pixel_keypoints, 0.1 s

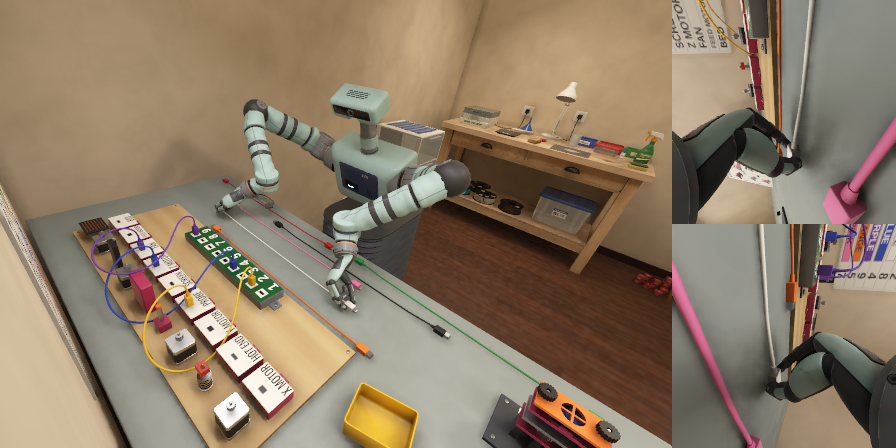R -399 -51 1070, -65 32 69, -62 30 -72, 9, tips 13 23 105, 13 54 106, 6 37 62. L 30 196 758, 41 91 -4, 67 -28 69, 9, tips 13 -24 105, 13 -54 106, 5 -36 62. Base. Camera 565, 12 -85 -51

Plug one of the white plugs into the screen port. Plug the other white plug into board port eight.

R401458501389476497385479504t500503500i501495500m500500499 L491551502514613498508619506t500492498i501508498m500500500 B500500500
